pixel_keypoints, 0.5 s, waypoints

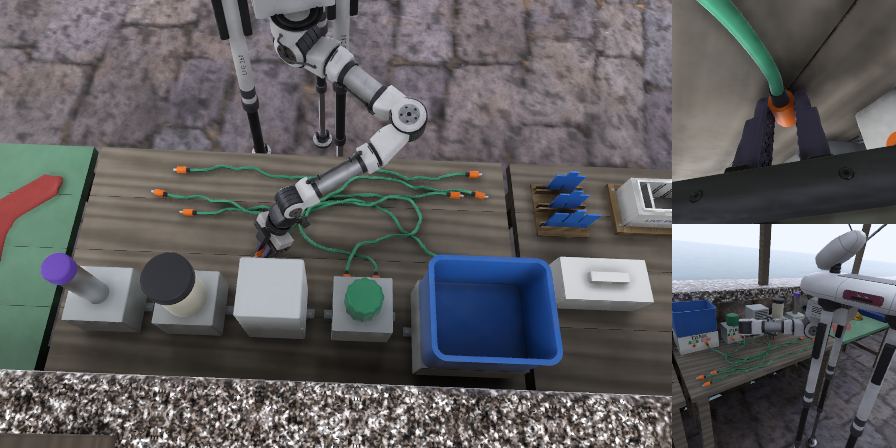R -208 80 1399, -42 61 68, 57 75 -32, 18. Base. Camera 2139, 2 -40 -92

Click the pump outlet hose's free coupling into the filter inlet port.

R428486461413526459418534464 B500500500
